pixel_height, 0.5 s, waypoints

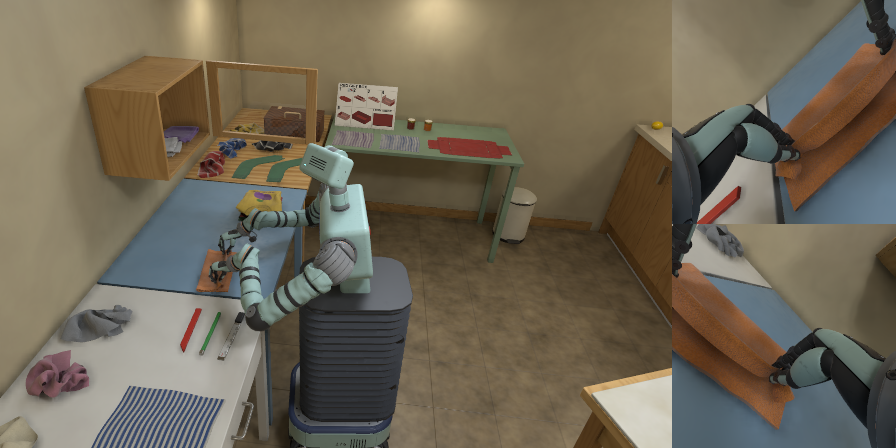R -409 1192 1627, -23 97 -9, -97 -24 -6, 1, tips 12 31 106, 18 45 106, 3 44 106. L -405 1193 1446, -23 97 10, 97 24 -7, 1, tips 13 -30 106, 17 -43 106, 3 -43 107. Base. Camera 1227, 3 54 84, 100 -5 0

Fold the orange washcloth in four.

R225250038503490487499t502519493i498487496m500494497 L217278038498508487499t501479493i499511496m501508496 B500500500
